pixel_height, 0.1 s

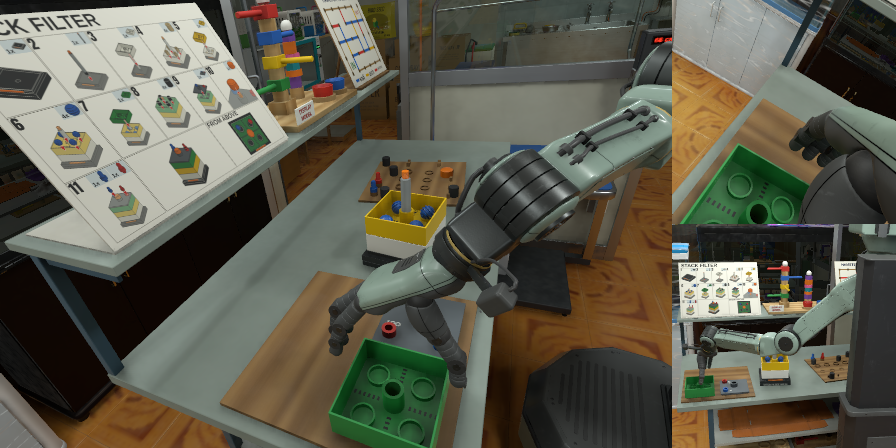R 28 399 317, -5 99 -13, -90 1 43, 115, tips 20 -23 141, 27 136 143, 5 137 143, -16 138 138. Base. Camera 494, -6 50 86, 99 12 0

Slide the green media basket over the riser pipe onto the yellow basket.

R392365092499500501500t500499500i500501499m500500500r500500500 B500500500
